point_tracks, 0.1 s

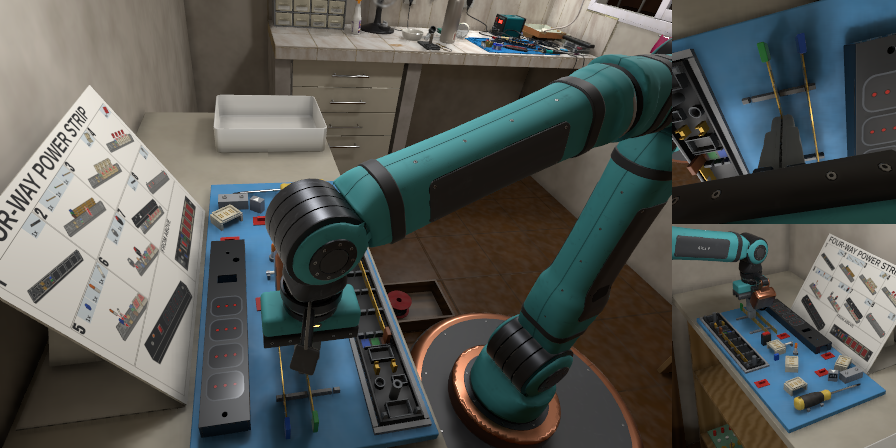R -40 184 532, -9 79 61, -97 6 -21, 0. Camera 514, 9 -79 -61
0: (309.6, 300.6, 0.459)
1: (312.7, 360.1, 0.534)
2: (297.6, 362.1, 0.530)

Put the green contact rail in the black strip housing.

0: (319.1, 274.8, 0.452)
1: (320.7, 338.9, 0.527)
2: (305.7, 340.8, 0.522)
